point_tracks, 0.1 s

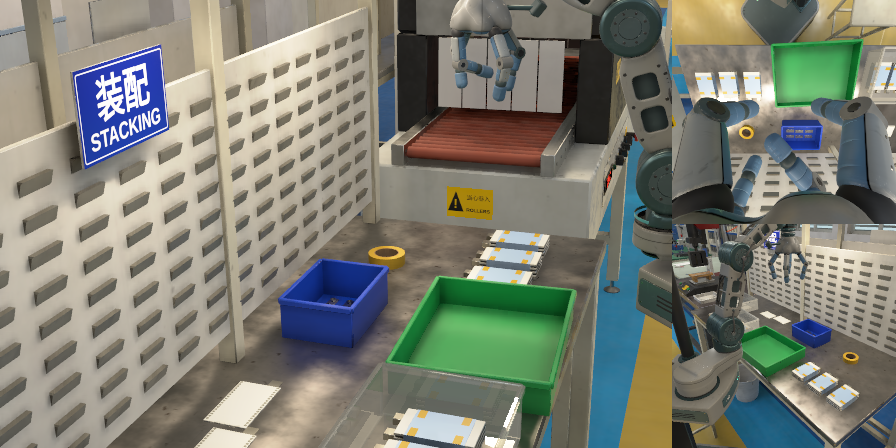R 251 -242 1664, 3 94 34, -92 16 -37, 21, tips 0 -56 157, 60 0 158, 0 -16 129, -60 0 158. Camera 798, -3 -94 -34
0: (480.2, 14.3, 1.623)
1: (488.9, 82.9, 1.671)
2: (468.7, 85.5, 1.657)
3: (0.000, -0.056, 0.157)
4: (0.060, 0.000, 0.158)
5: (0.000, -0.016, 0.129)
6: (-0.060, 0.000, 0.158)

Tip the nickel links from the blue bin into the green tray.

0: (478.1, 17.6, 1.624)
1: (486.2, 86.1, 1.672)
2: (466.2, 88.5, 1.657)
